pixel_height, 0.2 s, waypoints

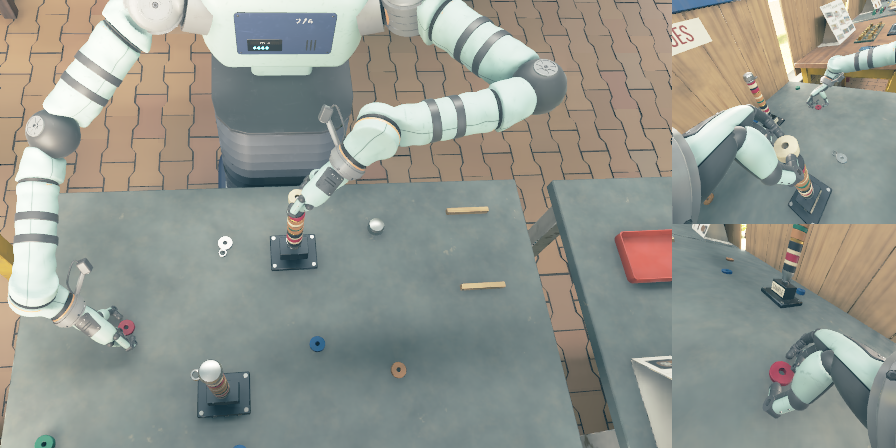R -307 1140 296, 38 88 28, 58 0 -81, 26, tips 13 13 90, 13 66 92, 5 37 63. L 14 888 471, -43 88 19, 42 0 91, 17, tips 14 -18 91, 14 -58 92, 5 -38 53. Base. Camera 1142, 9 90 43, 100 -10 0

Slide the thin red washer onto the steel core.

R128327000500500500498t501502500i500497500m500500499 L294202239500500500484t500495498i501508497m500500500 B500500500
